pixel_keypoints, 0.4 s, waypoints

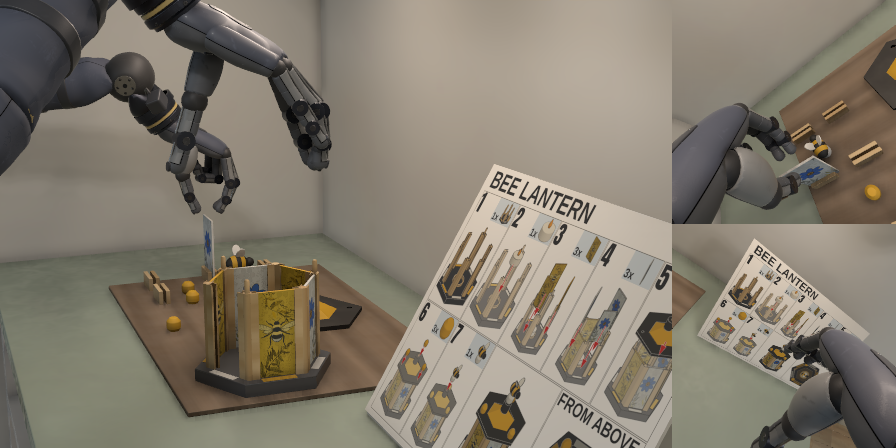R -78 -58 966, 1 98 22, 97 -7 25, 96, tips 15 -12 123, 21 106 124, 4 106 125, -13 107 122, -28 104 102. L -195 -30 1695, 1 98 22, -94 9 -33, 19, tips 15 -30 124, 24 -64 125, 7 -65 125, -10 -40 66, -21 -39 60. Camera 470, -1 -98 -22

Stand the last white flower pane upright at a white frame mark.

R405188500 L369377503363495504383492502t500496500i500505500m500506500r500500500l500500500
